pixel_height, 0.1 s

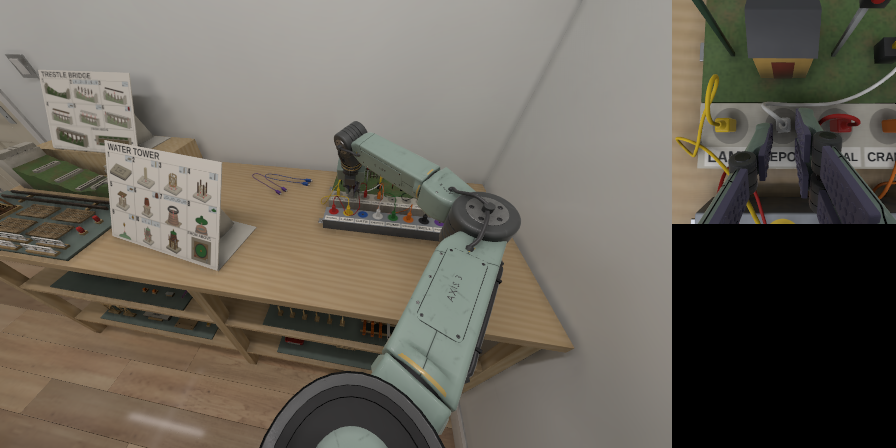R 57 457 673, 7 91 41, 99 0 -17, 18. Base. Camera 533, 0 68 73, 100 0 0

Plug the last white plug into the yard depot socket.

R351185095500500500499 B500500500
